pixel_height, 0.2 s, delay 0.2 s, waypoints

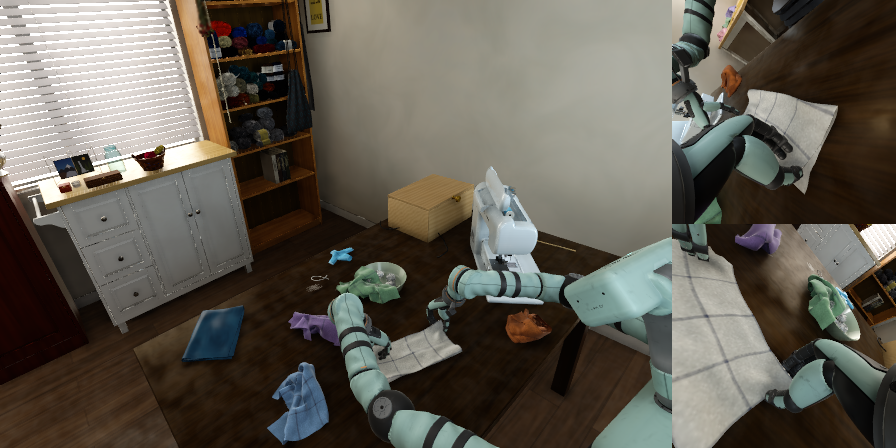R 246 822 840, 13 98 -15, -64 20 74, 20, tips 13 22 105, 17 56 106, 3 56 105. L 41 822 744, -15 98 15, -99 -14 -5, 20, tips 13 -23 104, 17 -56 105, 3 -55 105. Base. Camera 845, -4 47 88, 100 8 0

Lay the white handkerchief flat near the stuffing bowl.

R436323023504500504501t500500500i500500500m500500500 L369353025505496499501t500501500i500500500m500500499 B500500499
